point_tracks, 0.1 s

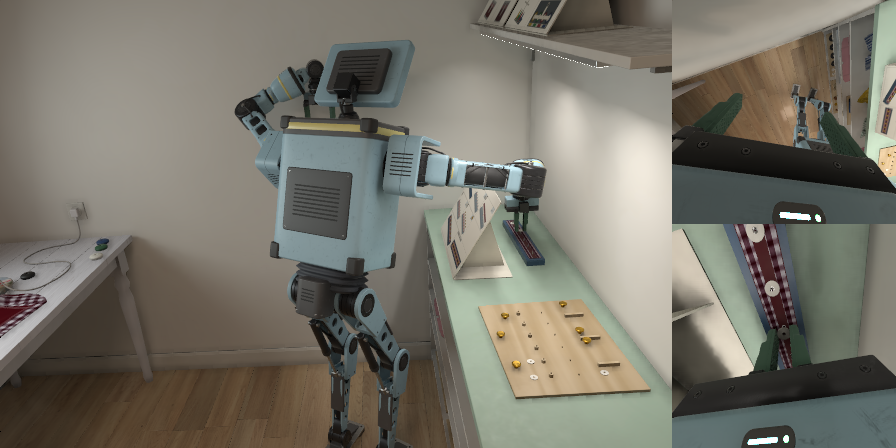R 681 14 1971, 9 92 38, 99 -5 -12, 17. L -62 -412 2157, 10 92 38, 83 14 -55, 110. Base. Camera 1670, -10 -92 -37
0: (520.7, 196.1, 1.925)
1: (514.3, 227.0, 1.973)
2: (524.6, 226.5, 1.968)
10: (316.5, 90.8, 2.112)
11: (333.0, 121.5, 2.122)
12: (306.9, 120.4, 2.193)
base: (0.000, 0.000, 0.000)

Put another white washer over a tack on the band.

0: (520.6, 197.1, 1.927)
1: (514.9, 227.9, 1.974)
2: (524.0, 227.4, 1.970)
10: (316.4, 90.8, 2.111)
11: (332.9, 121.5, 2.121)
12: (306.8, 120.4, 2.192)
